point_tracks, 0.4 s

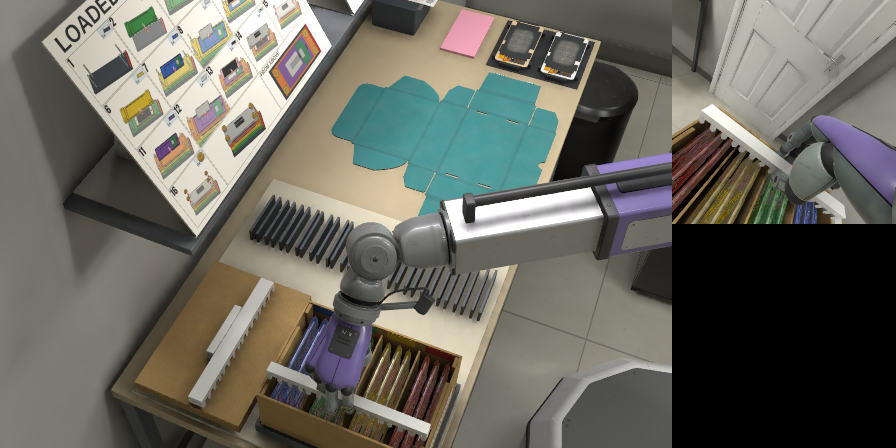R 16 249 1155, -1 66 75, -41 69 -60, 12, tips 15 35 121, 24 61 122, 6 62 122, -8 28 65, -17 31 57. Base. Camera 1205, 0 -63 -77
0: (347.5, 351.2, 1.064)
1: (350.4, 387.2, 1.164)
2: (341.6, 405.0, 1.145)
3: (0.015, 0.035, 0.121)
4: (0.024, 0.061, 0.122)
5: (0.006, 0.062, 0.122)
6: (-0.008, 0.028, 0.065)
7: (-0.017, 0.031, 0.057)
base: (0.000, 0.000, 0.000)

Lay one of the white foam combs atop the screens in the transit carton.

0: (348.0, 356.4, 1.079)
1: (348.7, 396.0, 1.174)
2: (343.2, 407.1, 1.161)
3: (0.017, 0.054, 0.113)
4: (0.022, 0.051, 0.119)
5: (0.005, 0.053, 0.118)
6: (-0.008, 0.028, 0.063)
7: (-0.016, 0.031, 0.057)
